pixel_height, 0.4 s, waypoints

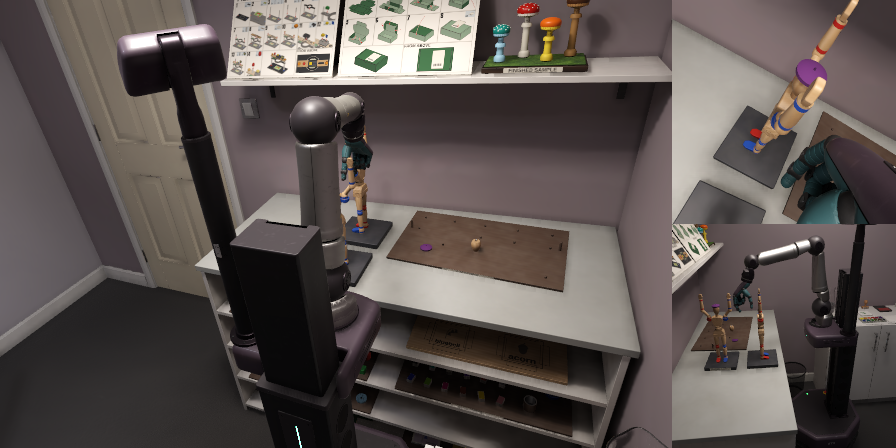R -16 550 1253, -28 94 -21, 44 32 84, 32, tips 15 14 124, 15 80 125, 6 43 74, -10 40 66, -22 39 59. Base. Camera 859, -5 50 87, 99 10 0

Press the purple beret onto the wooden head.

R382189249481479486501t500499500i500500500m500500500r500500500l500500500 B500500500
